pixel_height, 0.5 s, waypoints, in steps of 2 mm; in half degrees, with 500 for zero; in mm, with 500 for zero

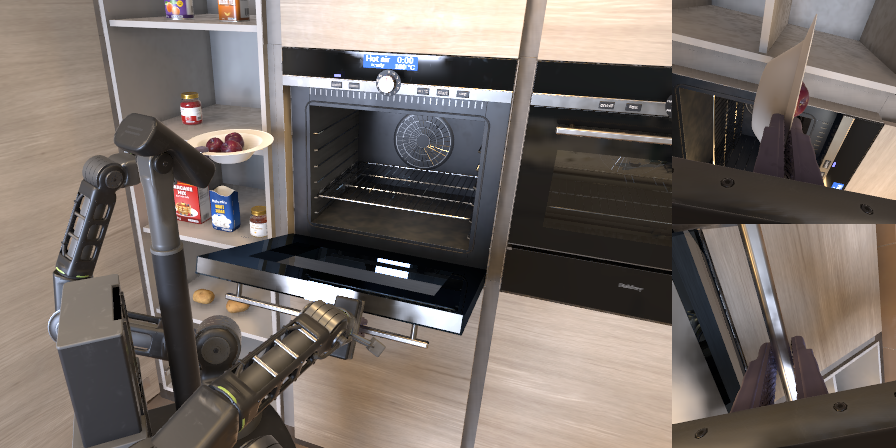R 54 647 892, 28 57 77, -22 82 -53, 18. L -331 373 1242, 60 5 80, 4 -100 4, 4. Camera 1640, 0 41 91, 100 -1 0

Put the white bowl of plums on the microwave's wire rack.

R358327497499499500491 L245170613502531499496
